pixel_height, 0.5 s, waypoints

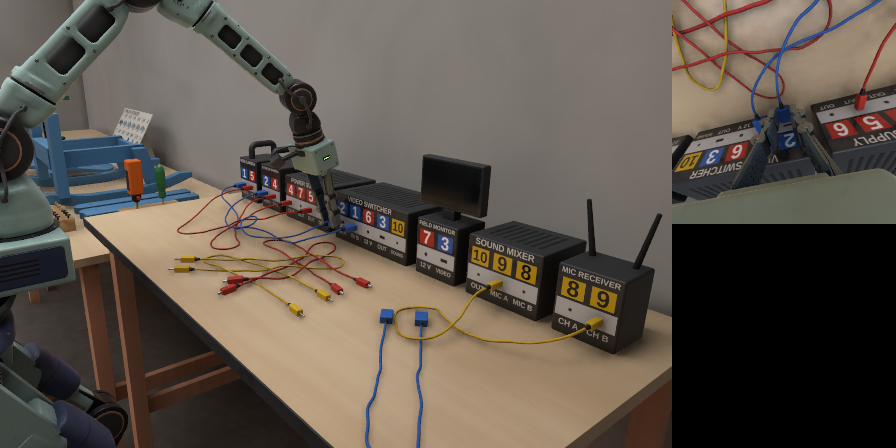R -12 350 1174, 23 96 17, -61 1 79, 20. Base. Camera 415, 0 30 95, 100 0 0

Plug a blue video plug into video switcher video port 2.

R338213065500500500480 B500500500
